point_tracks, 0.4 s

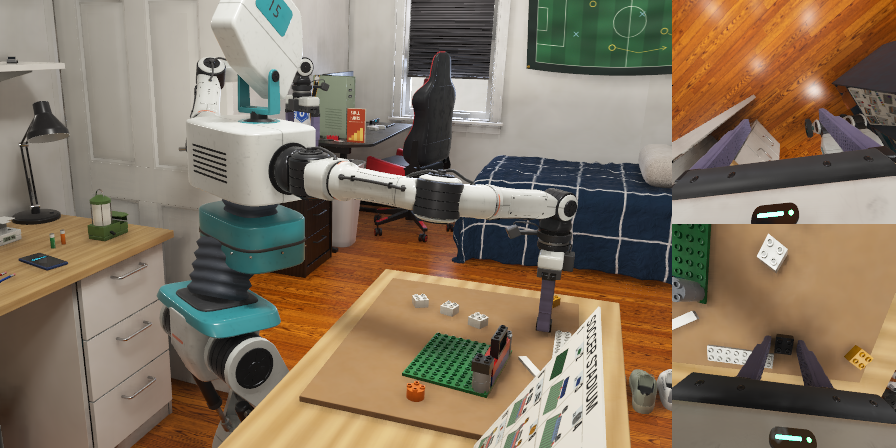R 452 209 1380, -2 96 28, 36 -25 90, 48. L -112 -257 2116, -1 96 28, 62 23 -75, 128. Base. Camera 610, 1 -96 -28
0: (549.4, 267.1, 1.346)
1: (542.3, 325.4, 1.349)
2: (544.4, 313.2, 1.410)
10: (301.2, 109.3, 2.082)
11: (314.4, 148.9, 2.060)
12: (288.8, 142.8, 2.171)
base: (0.000, 0.000, 0.000)

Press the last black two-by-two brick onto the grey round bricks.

0: (549.5, 267.2, 1.346)
1: (543.1, 321.0, 1.370)
2: (543.8, 317.4, 1.389)
10: (301.2, 109.4, 2.082)
11: (314.4, 148.9, 2.060)
12: (288.8, 142.9, 2.172)
